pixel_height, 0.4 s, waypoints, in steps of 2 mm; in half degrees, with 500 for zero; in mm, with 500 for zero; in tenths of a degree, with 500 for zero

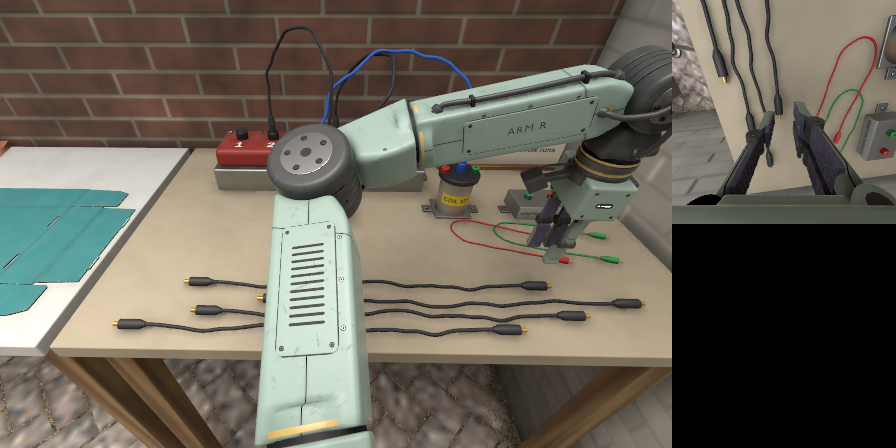R 335 358 371, 3 100 8, 10 -8 99, 24. Base. Camera 1308, 0 64 76, 100 0 0

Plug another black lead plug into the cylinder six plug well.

R552253467490491491500 B500500500
